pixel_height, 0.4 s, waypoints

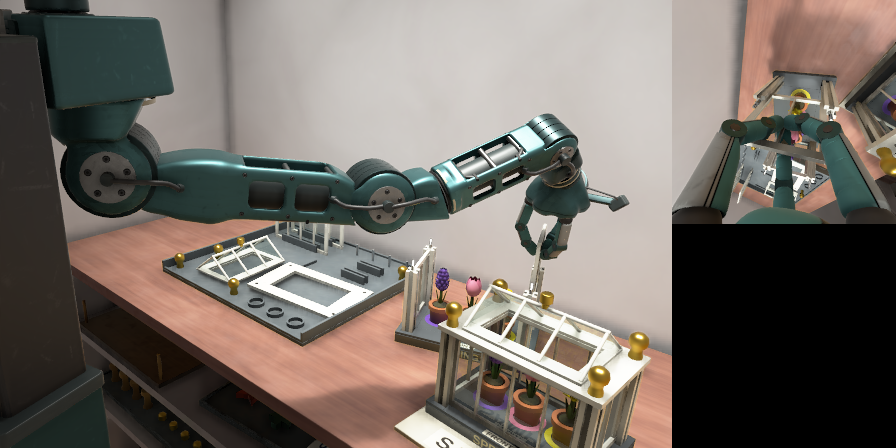R 373 363 902, 3 96 27, -79 18 -58, 3, tips 0 -9 150, 7 4 151, -12 7 153. Base. Camera 573, 1 34 94, 100 -2 0

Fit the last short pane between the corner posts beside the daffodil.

R537282144500500501497t500505497i490494494m514492492
